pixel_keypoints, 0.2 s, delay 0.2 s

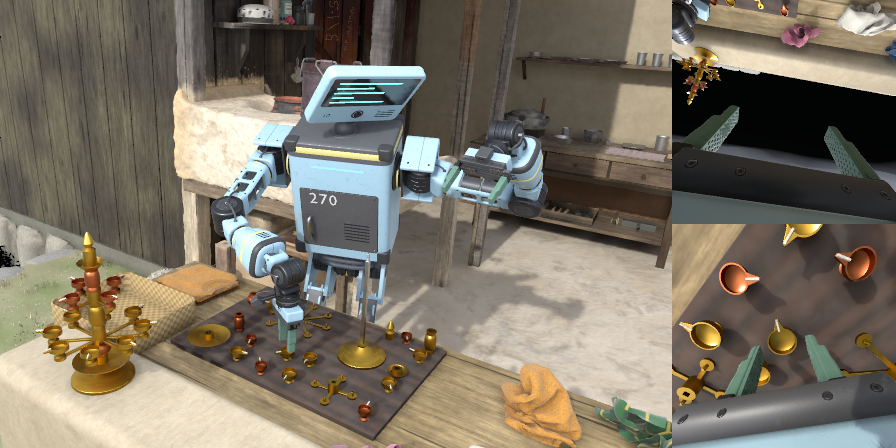R -135 325 1515, -5 94 34, -44 -33 84, 54. L 316 -76 1311, -55 73 -40, 77 26 -58, 110. Base. Camera 900, 5 -94 -34

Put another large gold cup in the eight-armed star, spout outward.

R451619501455687501446666501 L652400500 B500500500
